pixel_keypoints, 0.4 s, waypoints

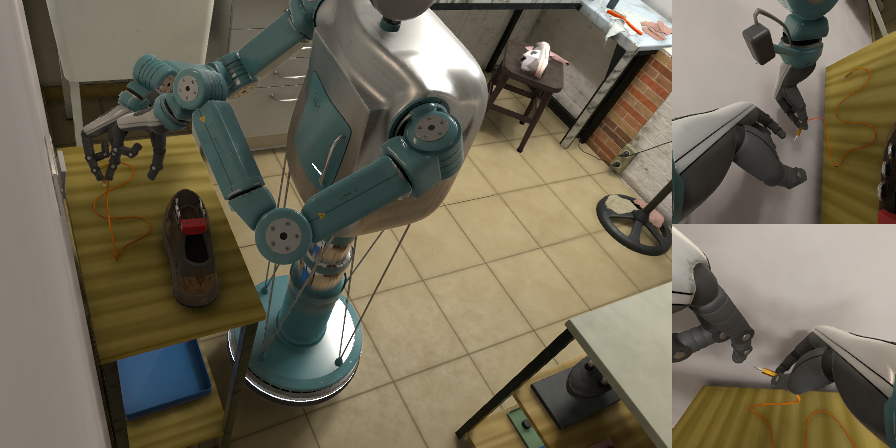R -459 -100 1068, 1 99 10, -97 4 -26, 0, tips 15 39 125, 16 56 126, 7 45 63. L -377 -109 1009, -30 82 49, 92 38 -6, 37, tips 16 -12 125, 15 -84 126, 6 -43 74. Base. Camera 1010, 23 -65 -73

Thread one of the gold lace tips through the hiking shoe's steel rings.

R258334498270425508259426504t501513496i502487495m500500500 L304317486305413484291402490t500484500i500519500m500500500 B500500500
